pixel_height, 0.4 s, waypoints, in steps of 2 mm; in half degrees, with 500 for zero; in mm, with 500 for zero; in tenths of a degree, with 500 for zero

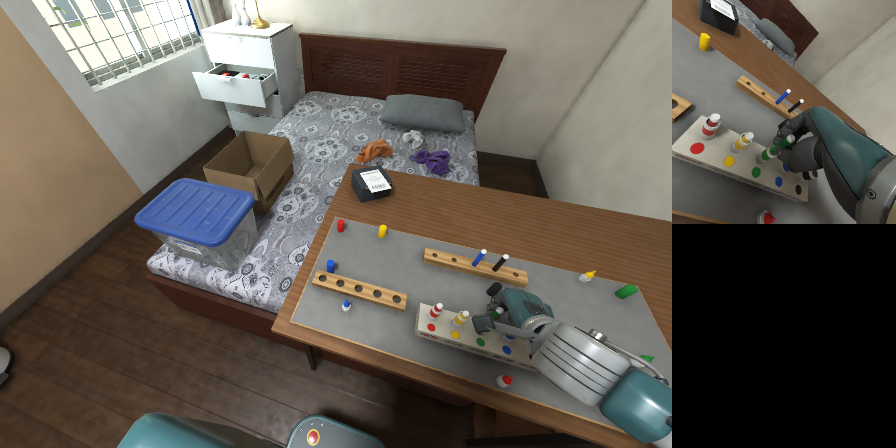R 337 537 204, 5 99 11, 37 -12 92, 0, tips 16 45 122, 26 57 126, 5 53 123, -10 43 56, -22 42 51. Base. Camera 1445, 0 75 66, 100 0 0

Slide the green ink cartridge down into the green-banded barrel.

R488325439499500500500t502514494i496487495m500495498r500500500l501499501 B500500500
